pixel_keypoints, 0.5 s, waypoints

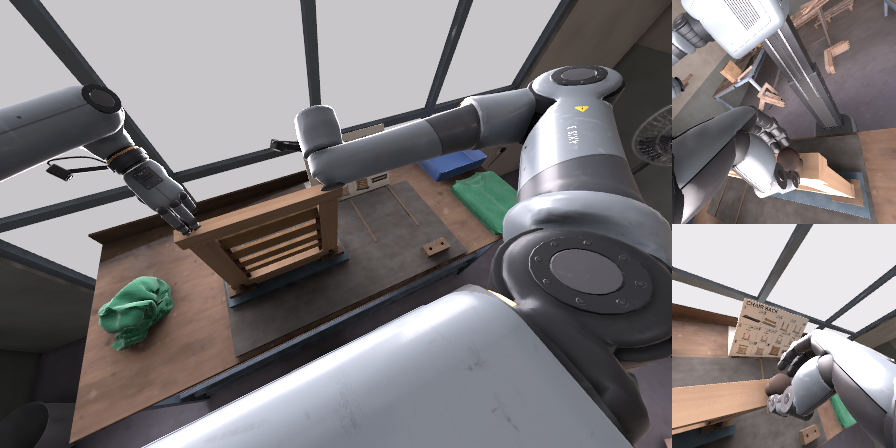R -20 -131 603, 1 58 82, 23 -80 56, 38, tips 17 19 124, 26 74 125, 6 74 124, -13 41 66. L -356 -4 515, 0 57 82, -83 -46 32, 38, tips 17 -19 123, 26 -74 125, 6 -74 125, -13 -40 66. Base. Head -24 55. Camera 865, 0 -57 -82

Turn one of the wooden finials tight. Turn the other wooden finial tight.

R490368496500436502483419493t500500500i500499500m500499500r500500500 L309439498334501469357490528t500500500i500500500m500500500r500500500 B500500500
